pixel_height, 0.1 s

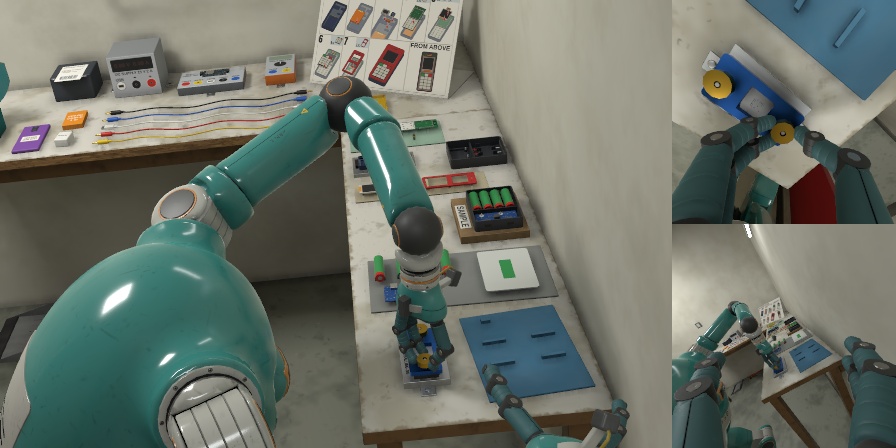R 168 712 759, 7 7 99, 90 42 -10, 126, tips 0 -75 146, 12 74 147, -12 74 147. L 42 945 1122, -1 100 -2, 63 -1 -78, 18, tips 0 18 146, 12 -17 147, -12 -16 146. Base. Camera 995, -6 52 85, 99 11 0

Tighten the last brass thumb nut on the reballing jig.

R553396282 L423356049500556499485t500490496i500508497m500505499 B500500500
